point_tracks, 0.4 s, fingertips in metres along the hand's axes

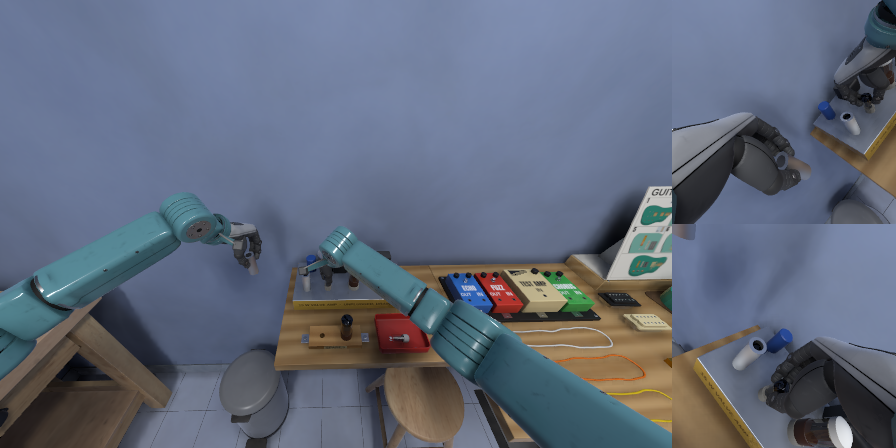R -25 162 675, 3 85 53, -23 -51 83, 14, tips 17 29 124, 25 58 126, 7 59 126. L -224 91 587, 0 82 57, -18 56 -81, 18, tips 15 -30 124, 24 -62 125, 7 -64 126. Base. Camera 608, 0 -82 -57
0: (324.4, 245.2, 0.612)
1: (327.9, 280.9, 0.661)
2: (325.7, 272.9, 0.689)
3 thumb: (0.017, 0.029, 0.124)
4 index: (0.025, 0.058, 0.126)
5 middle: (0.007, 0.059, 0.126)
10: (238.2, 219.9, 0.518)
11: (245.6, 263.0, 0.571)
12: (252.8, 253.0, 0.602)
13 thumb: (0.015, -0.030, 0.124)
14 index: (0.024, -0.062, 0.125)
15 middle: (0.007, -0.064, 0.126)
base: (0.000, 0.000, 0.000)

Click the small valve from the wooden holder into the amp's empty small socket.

0: (324.1, 239.6, 0.600)
1: (328.1, 277.6, 0.645)
2: (325.1, 267.4, 0.681)
3 thumb: (0.016, 0.024, 0.124)
4 index: (0.025, 0.066, 0.125)
5 middle: (0.007, 0.067, 0.126)
10: (238.2, 220.0, 0.518)
11: (247.0, 261.1, 0.577)
12: (251.5, 254.9, 0.596)
13 thumb: (0.016, -0.040, 0.121)
14 index: (0.023, -0.058, 0.124)
15 middle: (0.007, -0.059, 0.124)
